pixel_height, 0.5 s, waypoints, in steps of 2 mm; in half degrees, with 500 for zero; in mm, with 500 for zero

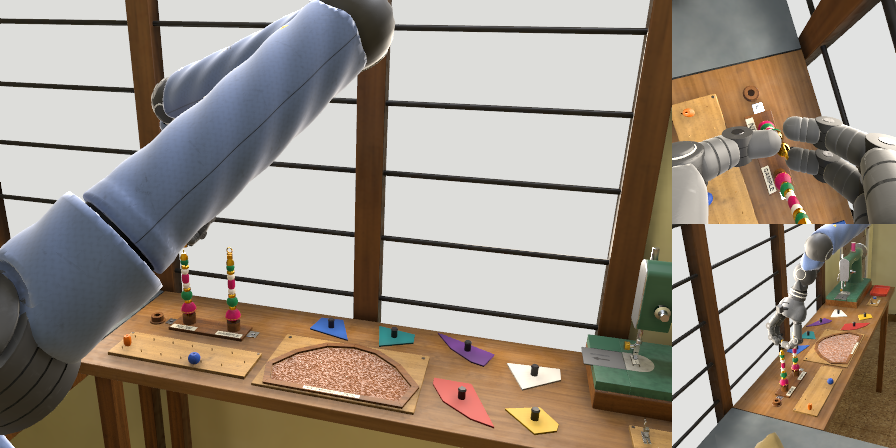R -332 491 1257, -15 93 35, 60 -19 78, 2, tips 0 -14 159, 15 8 159, -15 12 160. Camera 1493, 0 33 94, 100 -1 0

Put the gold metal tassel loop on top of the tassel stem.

R180245496500499501498t500502499i500500500m500497498
